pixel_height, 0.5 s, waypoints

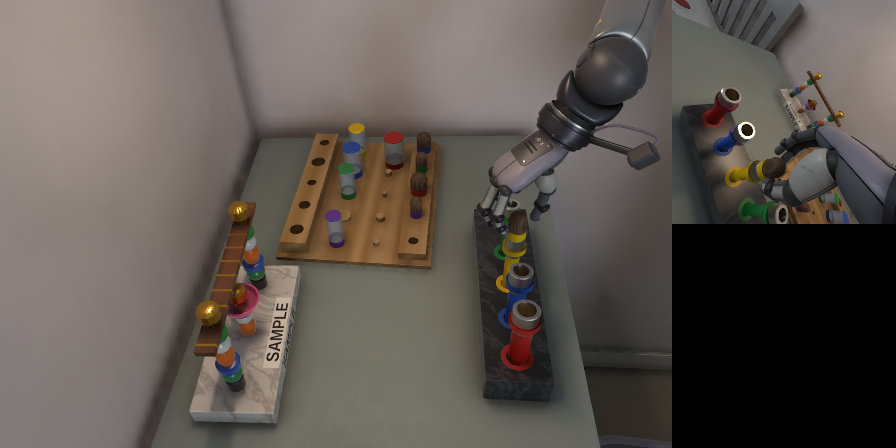R 177 517 535, 5 100 3, -97 5 -22, 32, tips 12 17 104, 21 61 105, 5 62 105, -8 34 51. Base. Camera 687, -7 68 73, 99 10 0

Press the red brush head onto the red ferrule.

R494187180500500500508t500496500i499504500m500504500r500500504 B500500500
